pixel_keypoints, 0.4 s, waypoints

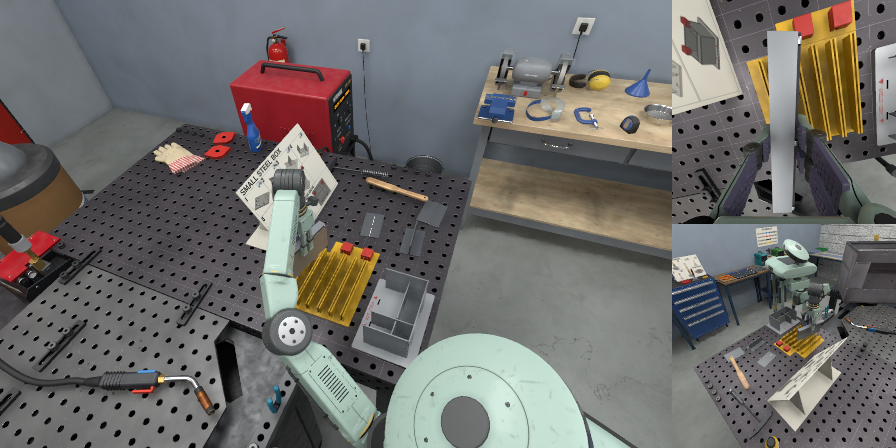R -102 63 1094, 6 68 73, 79 42 -45, 26. Base. Camera 1001, -7 -69 -72

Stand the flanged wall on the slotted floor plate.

R471497477475536475477543482 B500500500
